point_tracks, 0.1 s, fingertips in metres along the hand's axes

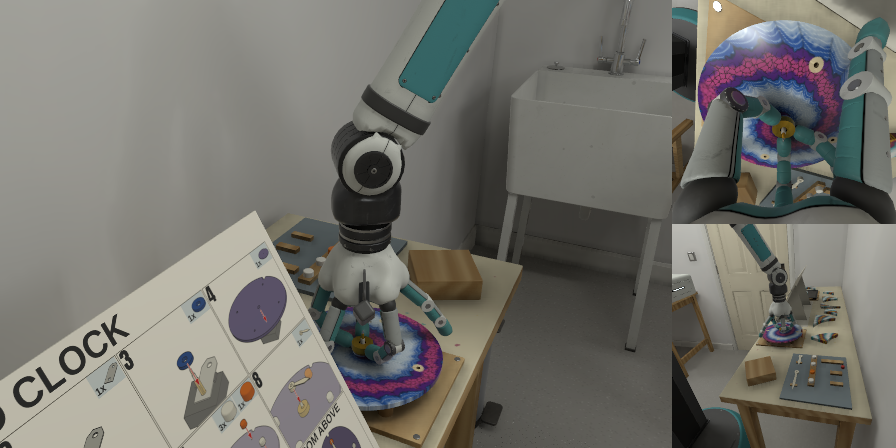R 33 155 790, 0 90 44, -55 -36 75, 24, tips 0 -20 133, 105 -34 136, 12 16 133, -12 16 133, -106 -34 135. Base. Camera 524, 1 -90 -43
0: (363.2, 263.1, 0.737)
1: (371.6, 356.2, 0.773)
2: (351.1, 338.3, 0.806)
3 thumb: (0.000, -0.020, 0.133)
4 index: (0.105, -0.034, 0.136)
5 middle: (0.012, 0.016, 0.133)
6 ring: (-0.012, 0.016, 0.133)
7 little: (-0.106, -0.034, 0.135)
base: (0.000, 0.000, 0.000)

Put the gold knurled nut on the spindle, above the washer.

0: (363.0, 262.7, 0.737)
1: (370.7, 355.4, 0.774)
2: (351.3, 338.4, 0.805)
3 thumb: (0.000, -0.018, 0.132)
4 index: (0.106, -0.035, 0.135)
5 middle: (0.012, 0.015, 0.133)
6 ring: (-0.010, 0.015, 0.133)
7 little: (-0.107, -0.034, 0.134)
